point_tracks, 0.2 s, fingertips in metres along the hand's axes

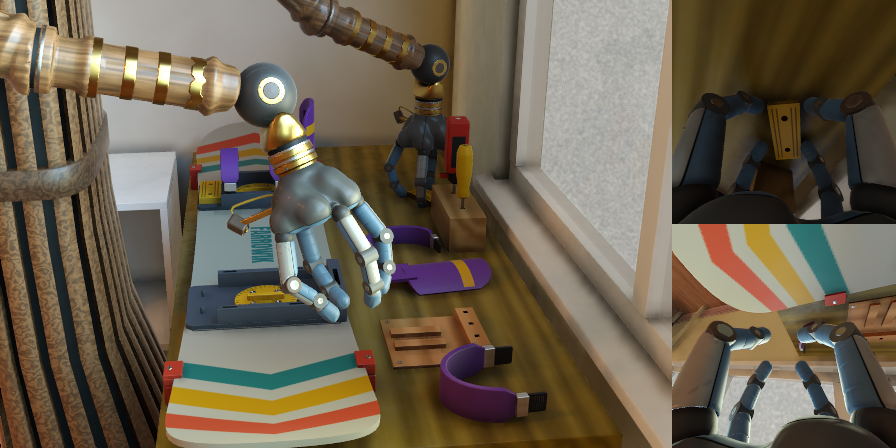R 24 92 1237, 40 91 11, 79 -41 46, 60, tips 0 -40 179, 40 0 179, 0 40 179, -40 0 179. L 196 -70 2071, 1 92 38, 24 -37 89, 84, tips 0 52 179, 51 0 178, 0 -52 178, -51 0 179. Base. Camera 743, -1 -92 -38
0: (315.7, 210.1, 1.224)
1: (328.9, 307.6, 1.219)
2: (376.8, 280.8, 1.255)
3 thumb: (0.000, -0.040, 0.179)
4 index: (0.040, 0.000, 0.179)
5 middle: (0.000, 0.040, 0.179)
6 ring: (-0.040, 0.000, 0.179)
10: (426.6, 138.3, 2.025)
11: (428.6, 183.0, 2.117)
12: (421.0, 199.3, 2.025)
13 thumb: (0.000, 0.052, 0.179)
14 index: (0.051, 0.000, 0.178)
15 middle: (0.000, -0.052, 0.178)
16 ring: (-0.051, 0.000, 0.179)
base: (0.000, 0.000, 0.000)

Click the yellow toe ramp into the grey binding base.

0: (315.6, 210.0, 1.224)
1: (328.8, 307.5, 1.219)
2: (376.6, 280.6, 1.255)
3 thumb: (0.000, -0.039, 0.179)
4 index: (0.039, 0.000, 0.178)
10: (425.1, 139.2, 2.020)
11: (430.5, 184.2, 2.110)
12: (416.9, 200.2, 2.022)
16 ring: (-0.051, -0.001, 0.179)
